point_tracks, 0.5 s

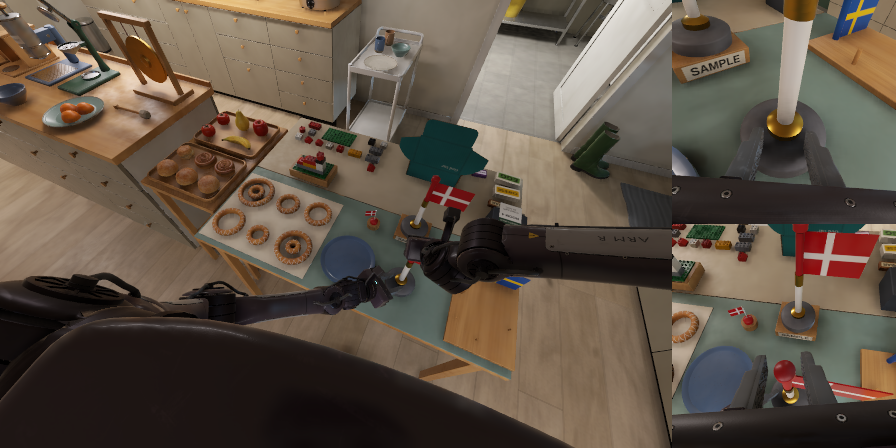R 219 41 642, 12 -17 98, 98 15 -10, 33. L 191 192 843, 76 -1 65, 44 74 -51, 40. Base. Camera 844, 0 -57 -82
0: (434.7, 253.0, 0.525)
1: (411.6, 237.7, 0.645)
2: (433.1, 240.9, 0.640)
10: (368.1, 287.8, 0.766)
11: (398.1, 289.3, 0.828)
12: (387.9, 273.6, 0.858)
base: (0.000, 0.000, 0.000)

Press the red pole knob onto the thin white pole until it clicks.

0: (435.4, 251.8, 0.522)
1: (418.8, 237.8, 0.641)
2: (426.9, 239.0, 0.639)
10: (366.7, 289.5, 0.774)
11: (395.5, 291.7, 0.839)
12: (385.5, 276.1, 0.870)
